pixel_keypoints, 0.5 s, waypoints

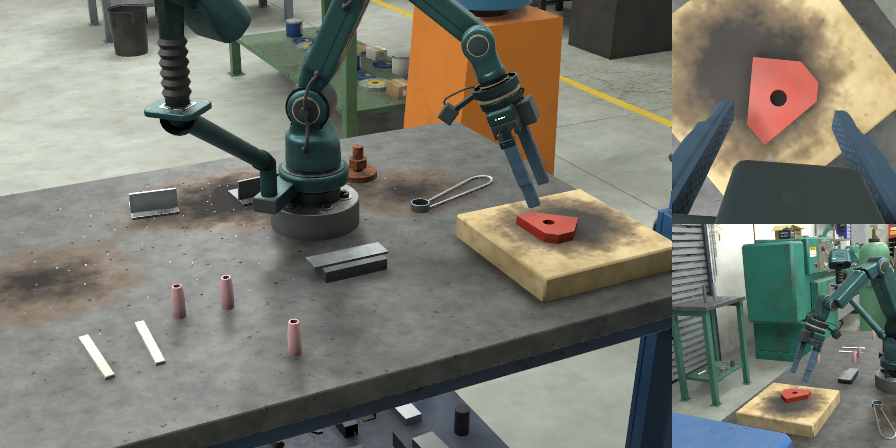R 298 -55 1403, 41 87 26, -33 41 -85, 80. Camera 1466, -2 -91 -42

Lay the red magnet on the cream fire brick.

R663312495697405496686441496
